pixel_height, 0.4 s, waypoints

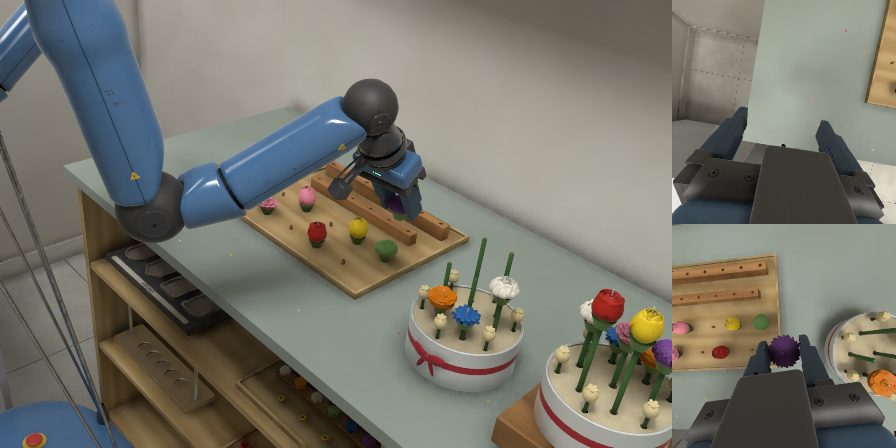R 150 561 1003, 33 86 38, 76 0 -65, 40. L -377 545 1374, 27 91 31, 69 4 -73, 94. Base. Camera 739, 4 52 86, 100 -8 0

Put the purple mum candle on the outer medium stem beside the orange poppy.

R440224193500500500490 B500500500
